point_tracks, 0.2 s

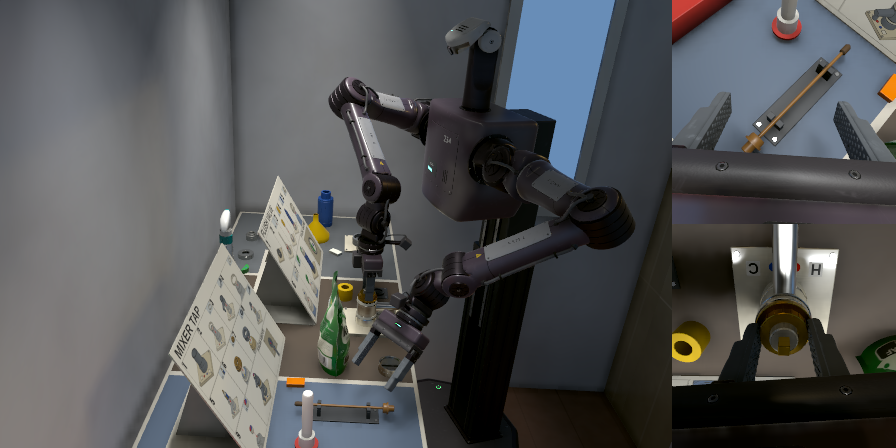R 83 175 1467, -4 91 41, 8 41 -91, 40. L 78 305 1163, -59 80 -12, -62 -35 71, 90. Base. Camera 860, 4 -91 -41
0: (370.0, 249.3, 1.418)
1: (365.3, 284.4, 1.495)
2: (368.4, 296.5, 1.440)
10: (406.3, 322.9, 1.178)
11: (355.7, 356.8, 1.202)
12: (391.4, 385.4, 1.124)
base: (0.000, 0.000, 0.000)

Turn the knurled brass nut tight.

0: (370.2, 249.2, 1.417)
1: (369.4, 285.2, 1.491)
2: (364.7, 295.6, 1.442)
10: (406.3, 322.9, 1.178)
11: (355.8, 356.9, 1.202)
12: (391.4, 385.4, 1.124)
